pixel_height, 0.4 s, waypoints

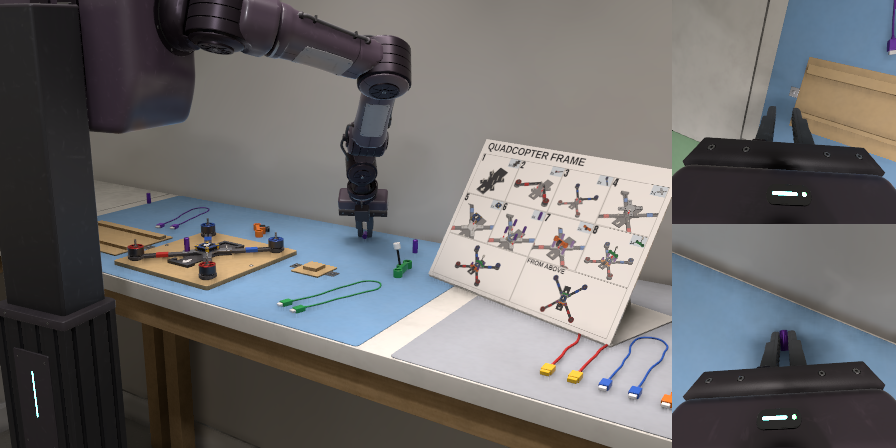R 67 478 1680, 6 86 51, 99 0 -13, 11. L -662 362 1728, -9 92 37, 88 25 -41, 22. Base. Camera 494, 0 26 96, 100 1 0

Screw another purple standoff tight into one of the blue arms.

R364228022500501500489 L061180132 B500500500
